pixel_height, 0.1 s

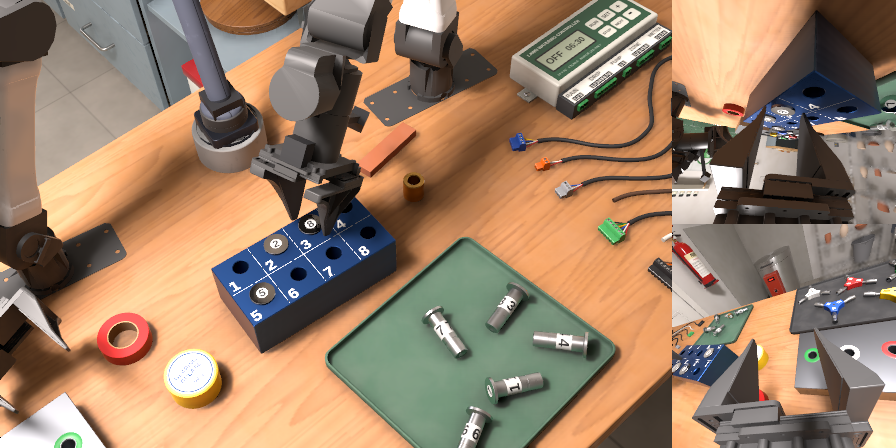R -365 780 426, 80 20 -56, -59 18 -78, 75. L -88 829 651, -32 80 -50, 84 0 -54, 45. Camera 907, -6 79 61, 100 7 0

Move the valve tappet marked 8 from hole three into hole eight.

R034373127 L311218078500500500487
